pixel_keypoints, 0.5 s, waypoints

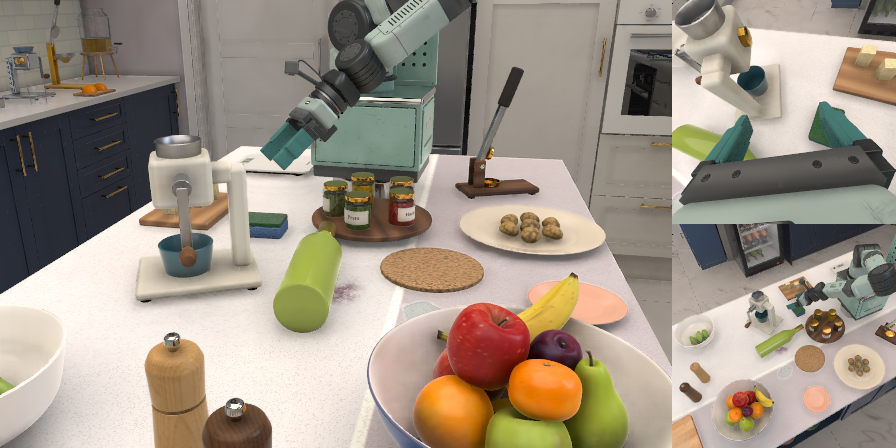R -108 -124 1103, -69 73 -4, -32 -25 91, 94. Camera 434, -1 -94 -34

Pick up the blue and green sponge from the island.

R467381534411447576428423570
